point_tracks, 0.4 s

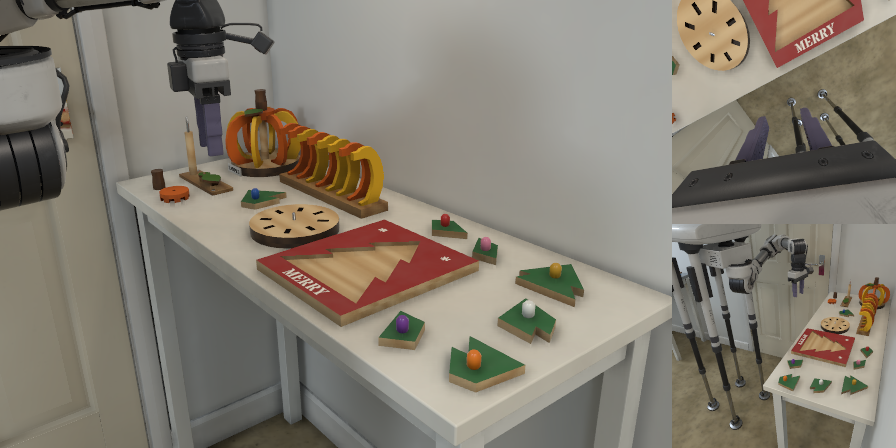R -177 -116 931, 3 93 38, 37 34 -86, 46. Base. Camera 450, -4 -93 -38
0: (200.5, 54.4, 0.886)
1: (205.1, 136.0, 0.960)
2: (214.8, 146.7, 0.903)
base: (0.000, 0.000, 0.000)

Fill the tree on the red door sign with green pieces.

0: (261.1, 91.6, 0.842)
1: (263.5, 175.0, 0.911)
2: (272.3, 187.2, 0.861)
